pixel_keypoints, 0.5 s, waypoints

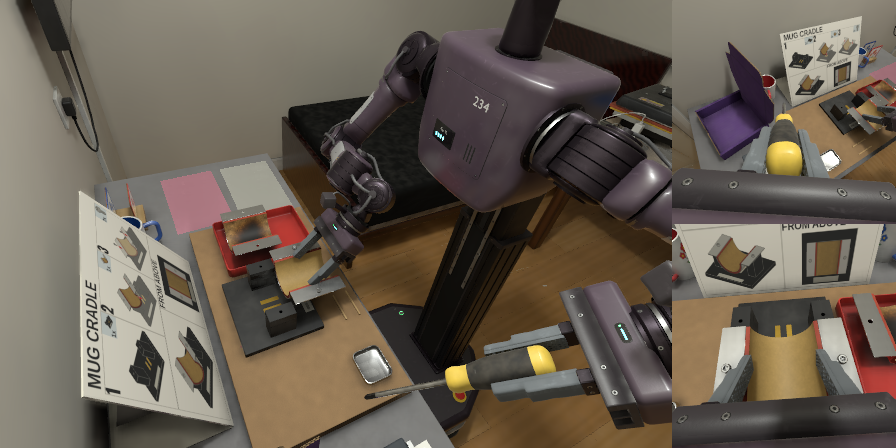R -61 89 809, -69 69 21, -44 -63 64, 72. L 164 145 377, -83 36 43, 10 -66 74, 29. Base. Camera 735, 8 -74 -67

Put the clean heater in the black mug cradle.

R485514473454600469437548478 L807675503662703473667732529 B499500500
